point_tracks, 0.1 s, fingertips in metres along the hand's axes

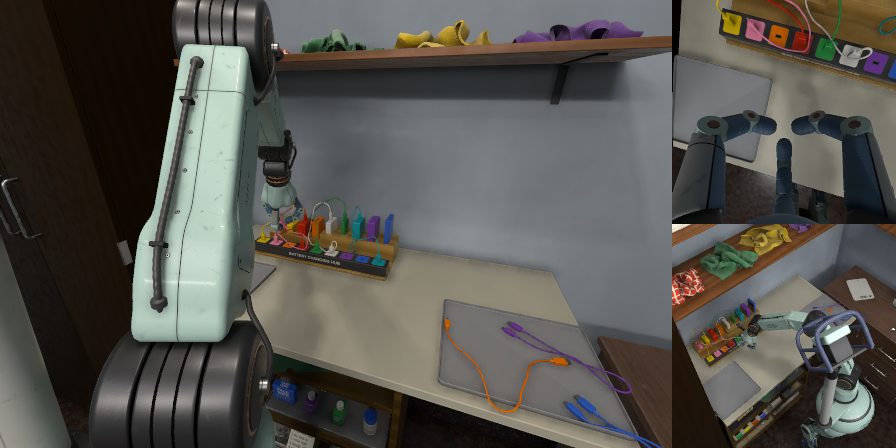R -158 0 882, -6 74 67, 79 44 -42, 20, tips 0 -18 132, 15 9 133, -16 9 133. Base. Camera 551, 0 -92 -40
0: (277.8, 189.3, 0.802)
1: (275.9, 220.1, 0.891)
2: (285.6, 226.0, 0.874)
3 thumb: (0.000, -0.018, 0.132)
4 index: (0.015, 0.009, 0.133)
5 middle: (-0.016, 0.009, 0.133)
base: (0.000, 0.000, 0.000)

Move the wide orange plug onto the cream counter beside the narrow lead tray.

0: (277.6, 189.3, 0.803)
1: (275.7, 220.1, 0.891)
2: (285.5, 226.0, 0.875)
3 thumb: (0.000, -0.017, 0.133)
base: (0.000, -0.015, 0.000)
